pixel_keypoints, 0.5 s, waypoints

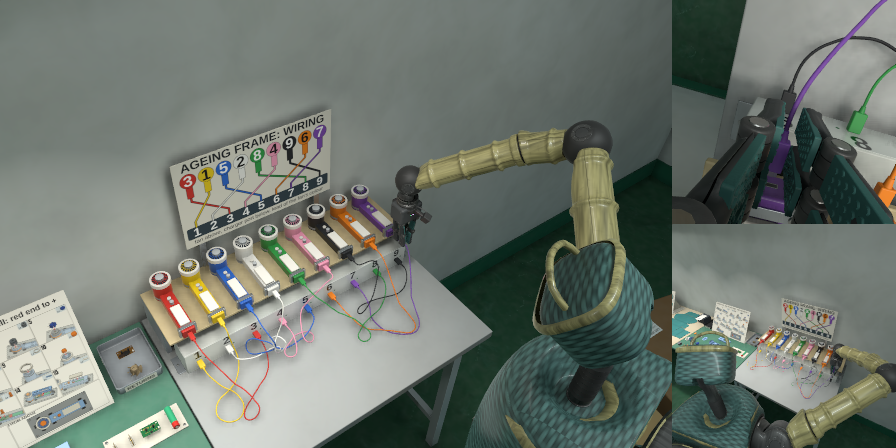R 209 40 1892, -2 72 70, -82 39 -42, 12. Camera 1464, 2 -73 -68

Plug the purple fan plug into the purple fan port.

R567474502565513501560517504
